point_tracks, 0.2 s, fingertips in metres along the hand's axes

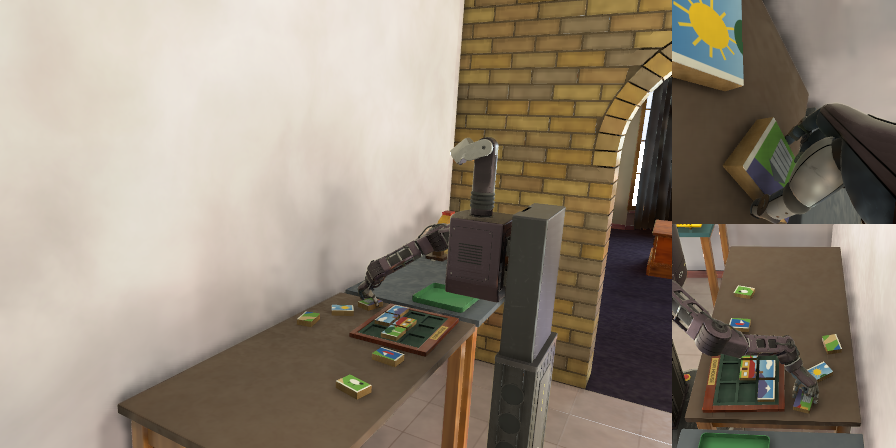R 135 311 2133, 31 83 48, -67 -17 72, 43, tips 13 2 105, 12 77 106, 5 37 62, -8 34 55, -18 33 50. Base. Camera 767, 3 -98 -21
0: (360.2, 277.2, 2.076)
1: (374.3, 302.6, 2.111)
2: (363.1, 298.4, 2.156)
3 thumb: (0.013, 0.002, 0.105)
4 index: (0.012, 0.077, 0.106)
5 middle: (0.005, 0.037, 0.062)
6 ring: (-0.008, 0.034, 0.055)
7 little: (-0.018, 0.033, 0.050)
base: (0.000, 0.000, 0.000)

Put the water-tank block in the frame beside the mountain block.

0: (360.3, 277.6, 2.077)
1: (374.0, 302.8, 2.113)
2: (363.6, 298.9, 2.155)
3 thumb: (0.013, 0.005, 0.105)
4 index: (0.012, 0.073, 0.106)
5 middle: (0.005, 0.037, 0.063)
6 ring: (-0.008, 0.034, 0.054)
7 little: (-0.018, 0.033, 0.049)
